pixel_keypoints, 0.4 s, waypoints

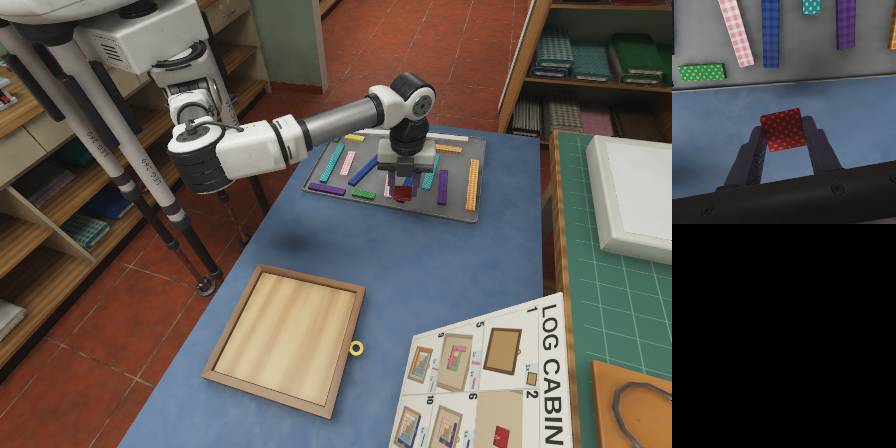R 151 -77 742, 9 64 76, 98 8 -19, 38. Base. Camera 638, -9 -64 -77

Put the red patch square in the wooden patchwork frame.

R520448394512508408535512408
